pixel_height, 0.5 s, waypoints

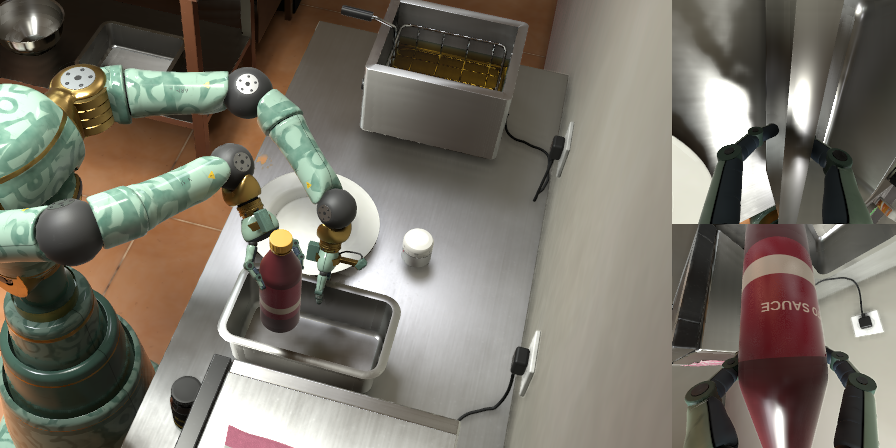R -28 1076 769, 44 64 -62, 82 0 58, 53, tips 0 -33 96, 0 31 97. L 37 1302 882, -12 90 -42, -25 -43 -87, 7, tips 0 8 96, 0 -9 96. Camera 1365, 4 78 63, 100 -5 0

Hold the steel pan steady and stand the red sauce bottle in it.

R279265273500457500485t500526495i500461485 L320296063500500500493t500493498i500509498
